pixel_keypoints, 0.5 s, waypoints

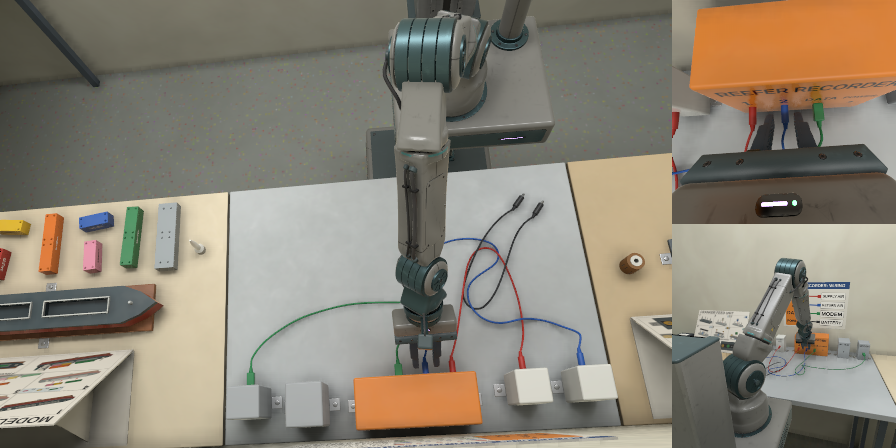R 172 260 1049, 13 81 57, -99 10 7, 28. Base. Camera 1155, -10 -34 -94

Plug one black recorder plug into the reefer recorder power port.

R590594493615651496593666490 B500500500
